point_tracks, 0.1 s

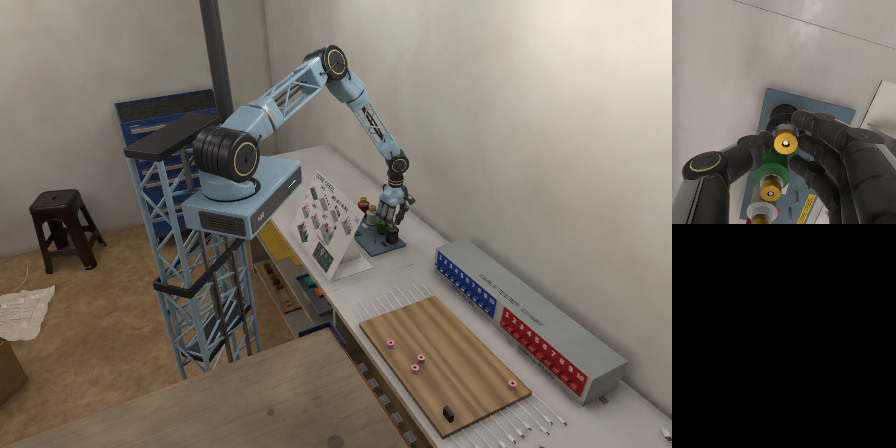R 239 -8 1964, 2 84 54, -80 34 -50, 26, tips 0 -23 176, 30 17 177, 0 26 179, -30 17 177. Base. Camera 1156, -2 -85 -53
0: (393.9, 195.8, 1.899)
1: (396.5, 219.3, 1.975)
2: (388.4, 223.0, 1.952)
3: (0.000, -0.023, 0.176)
4: (0.030, 0.017, 0.177)
5: (0.000, 0.026, 0.179)
6: (-0.030, 0.017, 0.177)
base: (0.000, 0.000, 0.000)

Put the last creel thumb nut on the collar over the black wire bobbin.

0: (393.6, 196.2, 1.900)
1: (394.5, 218.9, 1.981)
2: (389.9, 224.2, 1.946)
3: (0.000, -0.024, 0.176)
4: (0.030, 0.018, 0.177)
5: (0.000, 0.027, 0.179)
6: (-0.030, 0.018, 0.177)
